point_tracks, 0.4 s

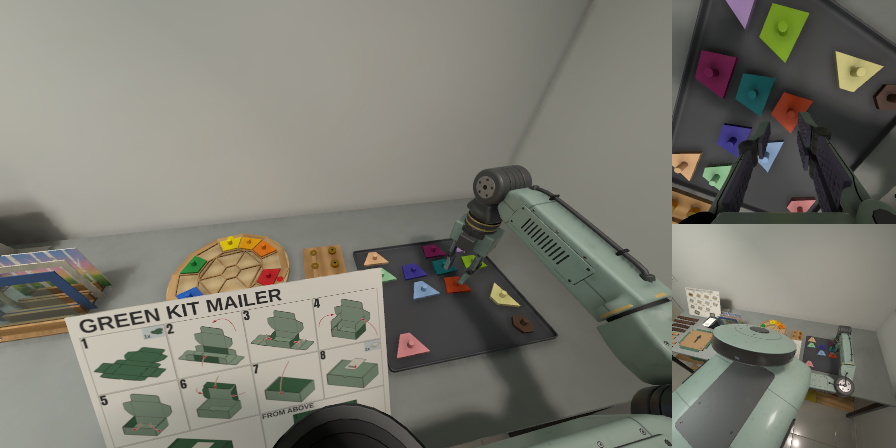R 310 115 603, 0 77 64, 62 51 -60, 34. Base. Camera 1348, 0 -77 -64
0: (474.6, 233.2, 0.525)
1: (447.1, 261.6, 0.619)
2: (466.9, 274.9, 0.586)
base: (0.000, 0.000, 0.000)

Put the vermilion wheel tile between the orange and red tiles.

0: (479.6, 238.6, 0.531)
1: (450.3, 268.1, 0.619)
2: (472.9, 277.0, 0.597)
